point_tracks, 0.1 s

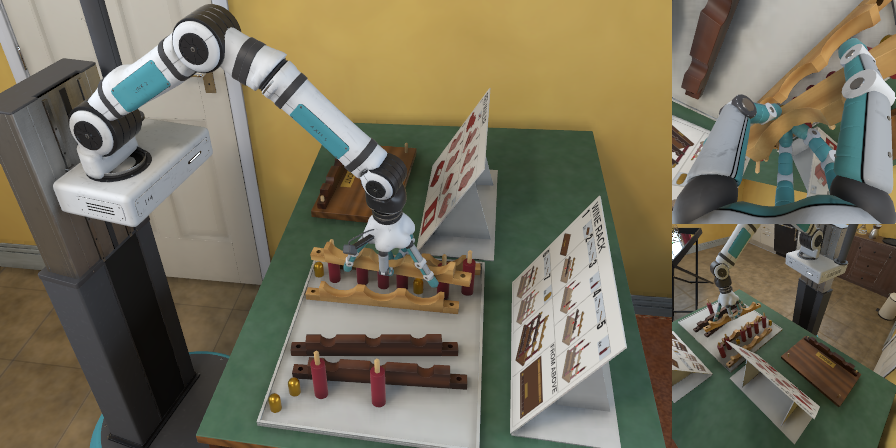R 120 86 1375, 12 69 71, 32 -70 63, 19, tips 0 -18 144, 90 -29 144, 8 15 144, -8 15 144, -97 -32 142. Base. Camera 1043, -7 -80 -60
0: (387.6, 224.1, 1.290)
1: (388.7, 269.7, 1.362)
2: (393.5, 256.3, 1.387)
3: (0.000, -0.018, 0.144)
4: (0.090, -0.029, 0.144)
5: (0.008, 0.015, 0.144)
6: (-0.008, 0.015, 0.144)
7: (-0.097, -0.032, 0.142)
base: (0.000, 0.000, 0.000)

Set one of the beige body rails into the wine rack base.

0: (388.0, 198.3, 1.308)
1: (389.3, 242.4, 1.385)
2: (393.3, 234.6, 1.400)
3: (0.000, 0.011, 0.122)
5: (0.001, -0.010, 0.129)
6: (-0.001, -0.010, 0.128)
7: (-0.099, -0.033, 0.140)
